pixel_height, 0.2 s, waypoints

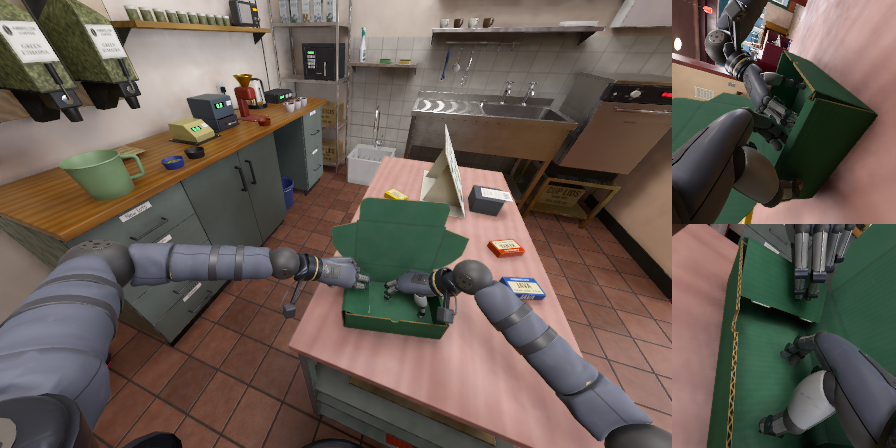R 192 580 345, 0 100 1, -81 -1 58, 79, tips 15 -1 125, 24 95 125, 6 92 125, -10 40 66, -21 39 59. L 46 532 385, 36 81 46, -93 25 28, 44, tips 15 -17 124, 23 -76 125, 6 -76 125, -10 -40 66, -22 -39 60. Base. Camera 597, 0 64 77, 100 0 0

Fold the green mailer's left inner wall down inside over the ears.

R403307003497500498502t501501500i500500500m499510502r500500500l500500500 L352284057505489518499t500500500i501500500m500500500r500499500l501500500 B500500500
